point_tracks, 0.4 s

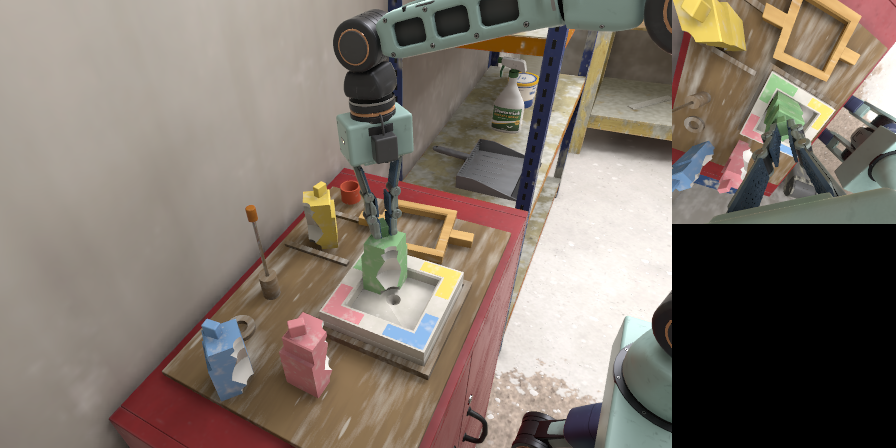R 75 -2 773, 13 84 53, 96 -24 15, 13. Base. Camera 669, -9 -77 -64
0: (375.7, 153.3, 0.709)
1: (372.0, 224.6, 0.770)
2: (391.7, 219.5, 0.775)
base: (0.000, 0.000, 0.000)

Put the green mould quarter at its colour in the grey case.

0: (375.8, 154.1, 0.710)
1: (364.5, 227.2, 0.769)
2: (399.1, 218.3, 0.778)
